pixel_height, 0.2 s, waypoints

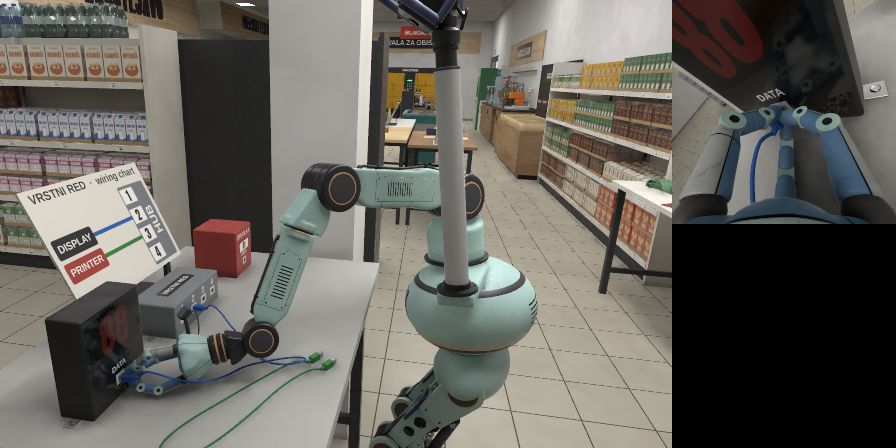R -383 556 811, -94 18 -28, 4 90 43, 2, tips 0 -11 145, 2 2 141, -9 10 145. Base. Camera 599, 1 29 96, 100 -2 0

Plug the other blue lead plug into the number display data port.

R126373041500500500512t500521488i482489485m525481480 B500500500
